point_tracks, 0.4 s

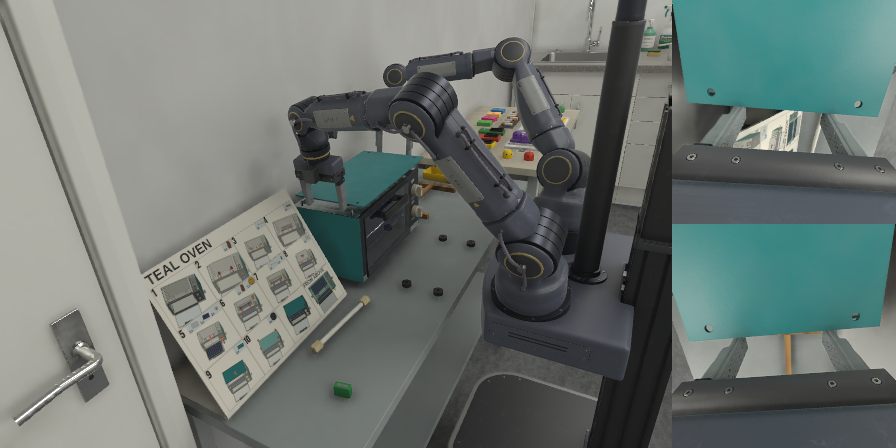R 176 -216 1426, 2 94 35, -85 -17 50, 86. L -25 -52 1141, 16 82 54, 85 17 -50, 85. Base. Camera 667, -9 -89 -45
0: (393.8, 111.4, 1.384)
1: (409.0, 153.4, 1.400)
2: (377.2, 150.1, 1.453)
10: (315.9, 157.1, 1.075)
11: (343.5, 204.7, 1.114)
12: (307.1, 198.5, 1.167)
base: (0.000, 0.000, 0.000)

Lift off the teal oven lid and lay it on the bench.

0: (420.9, 112.1, 1.334)
1: (436.0, 155.8, 1.348)
2: (401.9, 152.3, 1.399)
10: (349.8, 158.2, 1.034)
11: (377.8, 207.1, 1.075)
12: (338.7, 200.4, 1.128)
